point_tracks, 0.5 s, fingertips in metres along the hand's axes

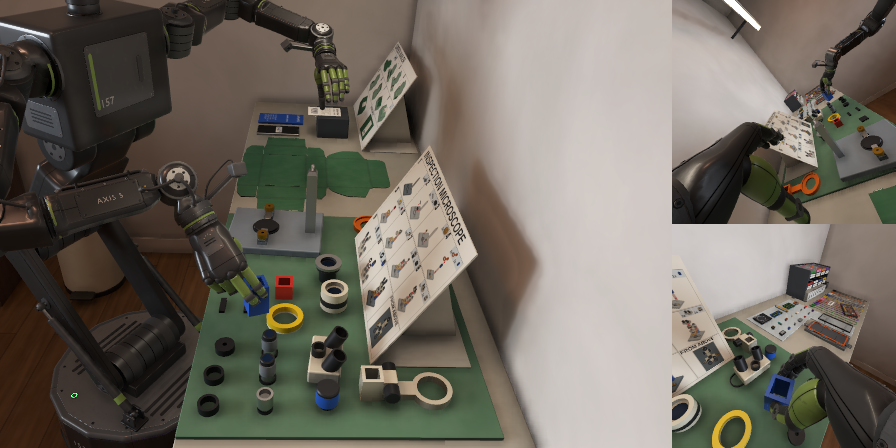R -144 111 957, 38 67 64, 37 52 -77, 31, tips 15 24 124, 24 70 125, 7 70 125, -10 42 56, -22 42 51. L -25 -321 1429, 5 100 6, -21 -5 98, 96, tips 15 12 123, 21 -106 124, 4 -106 125, -13 -107 122, -28 -104 102. Base. Camera 778, 6 -84 -54
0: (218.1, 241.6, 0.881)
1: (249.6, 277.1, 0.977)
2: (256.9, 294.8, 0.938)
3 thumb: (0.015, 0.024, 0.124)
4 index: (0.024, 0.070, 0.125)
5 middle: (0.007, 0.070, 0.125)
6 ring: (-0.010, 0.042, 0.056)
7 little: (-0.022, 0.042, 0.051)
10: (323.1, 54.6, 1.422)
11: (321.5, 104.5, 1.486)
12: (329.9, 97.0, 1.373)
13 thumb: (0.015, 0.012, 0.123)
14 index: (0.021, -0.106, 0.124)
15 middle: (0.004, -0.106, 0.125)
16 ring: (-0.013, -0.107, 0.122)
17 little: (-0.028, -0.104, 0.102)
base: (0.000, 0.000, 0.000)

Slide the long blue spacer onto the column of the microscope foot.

0: (252.5, 184.8, 0.951)
1: (271.1, 220.4, 1.054)
2: (283.1, 228.6, 1.033)
3 thumb: (0.017, 0.050, 0.116)
4 index: (0.022, 0.056, 0.121)
5 middle: (0.006, 0.056, 0.120)
6 ring: (-0.011, 0.043, 0.056)
10: (323.3, 54.7, 1.422)
11: (321.6, 104.6, 1.486)
12: (330.0, 97.1, 1.373)
